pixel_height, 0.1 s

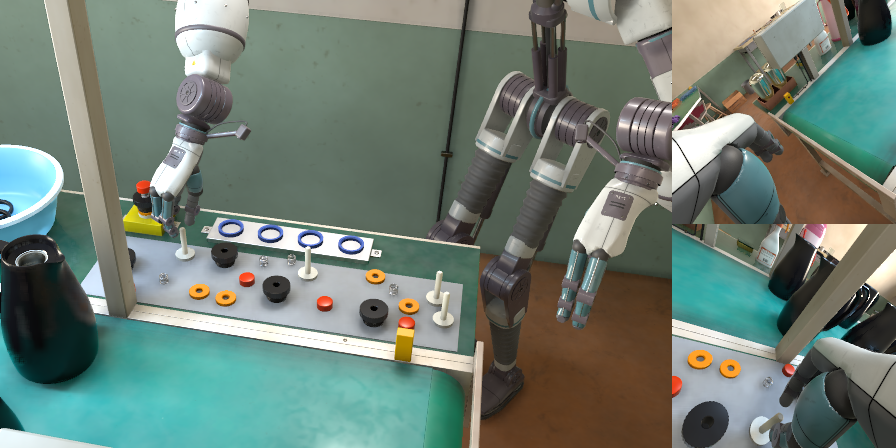R -286 907 1218, 0 100 1, -58 1 -81, 12, tips 21 35 153, 23 81 155, 8 54 93. L 394 741 859, 0 100 0, 51 0 86, 119, tips 21 14 152, 30 -130 154, 6 -130 154. Base. Camera 992, 2 59 80, 100 -3 0

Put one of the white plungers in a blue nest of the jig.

R181228071500500500497t500503500i500495500m500500500 L583285251m500500500 B500500500
